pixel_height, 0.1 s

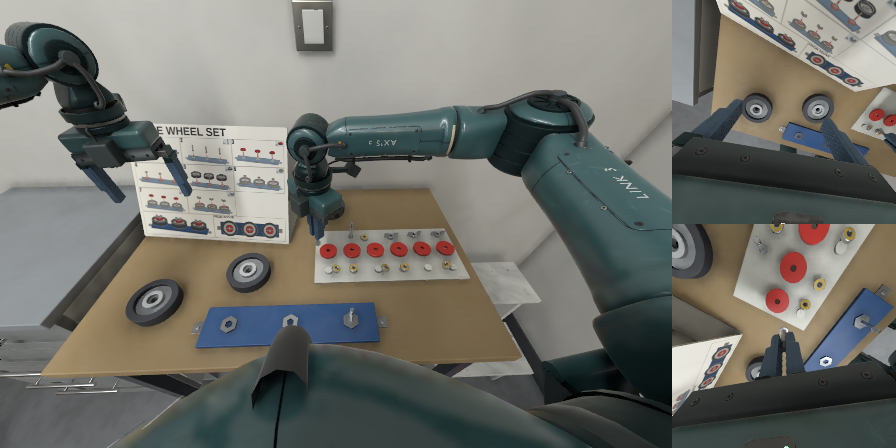R -42 359 340, -1 100 0, 68 1 -74, 7. L -349 255 344, 0 100 0, 99 0 17, 110. Base. Head -10 45. Camera 482, 0 70 71, 100 0 0

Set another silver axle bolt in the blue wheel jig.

R306252122499500500493 L151191227 B500500500
